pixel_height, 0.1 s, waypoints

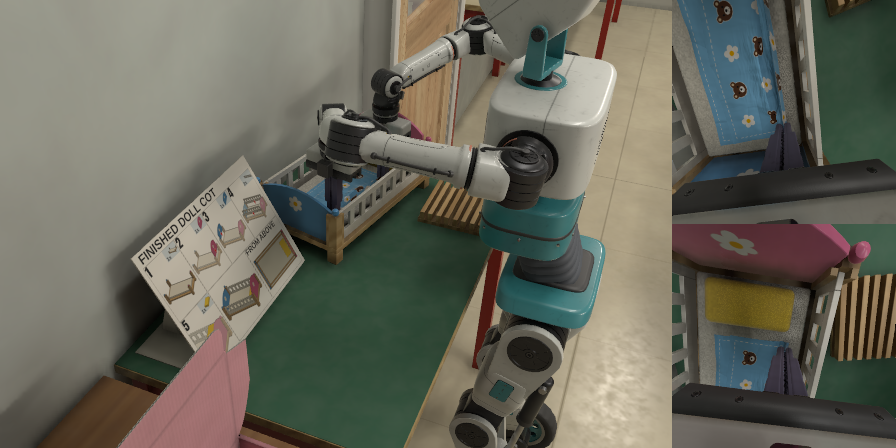R 124 1010 1655, 0 100 -1, 81 0 -59, 2. L -7 1010 1473, 0 100 0, 81 0 -58, 2. Base. Camera 1103, 0 58 82, 100 0 0

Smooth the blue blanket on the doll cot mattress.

R386173094490500486501 L336212094490500486501 B500500500
